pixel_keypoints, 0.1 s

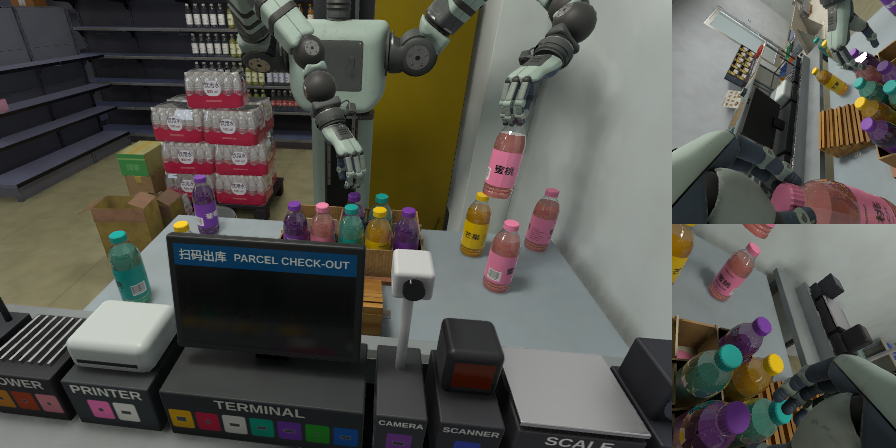R 28 -97 822, -1 87 49, 55 41 -72, 38, tips 13 14 105, 17 65 105, 3 64 106, -11 63 102. L 332 -195 706, -8 95 30, 85 -9 51, 18, tips 13 -23 104, 18 -53 106, 3 -56 106, -10 -48 102. Base. Camera 468, 0 -87 -49

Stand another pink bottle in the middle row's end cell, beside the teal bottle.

R490348477485426476498438481t500500500i500500500m500500500r500502500 L664242531655344518645342532t501485496i500511496m500507497r500500500 B500500500
